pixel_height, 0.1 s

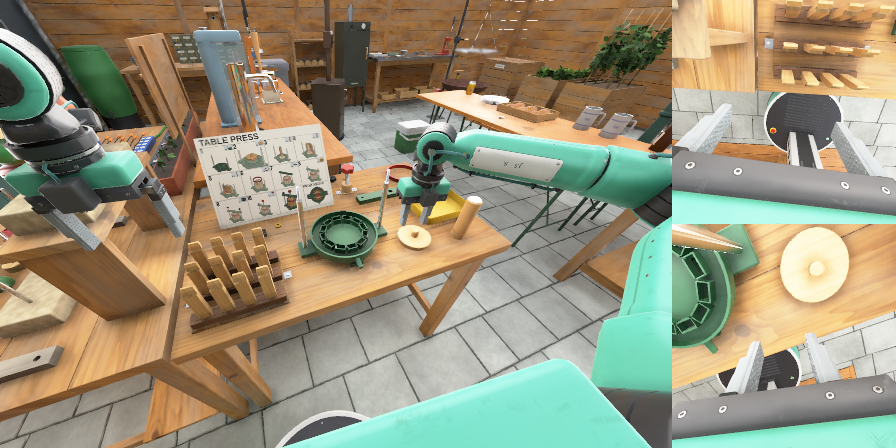R 209 397 456, 0 100 -1, 99 0 14, 47. L -311 243 246, 0 100 0, 97 0 24, 110. Base. Camera 541, 0 67 74, 100 0 0

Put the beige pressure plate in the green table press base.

R415222110501504500501 L133233298 B500500500
